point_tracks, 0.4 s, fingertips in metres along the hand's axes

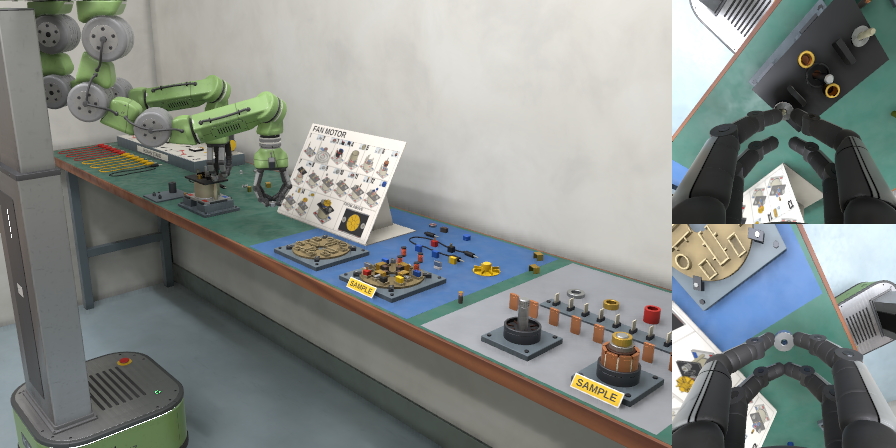R -176 -67 1967, 1 95 30, -99 5 -14, 16, tips 19 -16 147, 18 16 146, -18 6 143, -18 -6 143. L -359 -162 2207, 2 95 30, 13 -30 95, 8, tips 18 14 147, 18 -10 144, -18 -14 147, -18 14 147. Base. Camera 641, -2 -95 -30
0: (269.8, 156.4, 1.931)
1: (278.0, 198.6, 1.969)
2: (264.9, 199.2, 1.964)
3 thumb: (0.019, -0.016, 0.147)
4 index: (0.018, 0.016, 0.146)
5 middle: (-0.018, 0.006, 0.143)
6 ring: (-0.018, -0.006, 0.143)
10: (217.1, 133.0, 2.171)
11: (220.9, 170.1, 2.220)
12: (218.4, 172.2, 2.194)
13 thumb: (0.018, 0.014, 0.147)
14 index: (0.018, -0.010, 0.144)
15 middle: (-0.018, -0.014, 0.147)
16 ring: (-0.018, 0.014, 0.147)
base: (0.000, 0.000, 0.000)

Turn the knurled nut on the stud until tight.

0: (269.8, 156.3, 1.931)
1: (275.4, 198.5, 1.969)
2: (267.5, 198.9, 1.966)
3 thumb: (0.019, -0.004, 0.142)
4 index: (0.014, -0.002, 0.139)
5 middle: (-0.018, 0.000, 0.140)
6 ring: (-0.018, -0.001, 0.140)
10: (216.2, 135.0, 2.170)
11: (221.1, 171.7, 2.224)
12: (215.7, 174.5, 2.189)
14 index: (0.018, -0.021, 0.150)
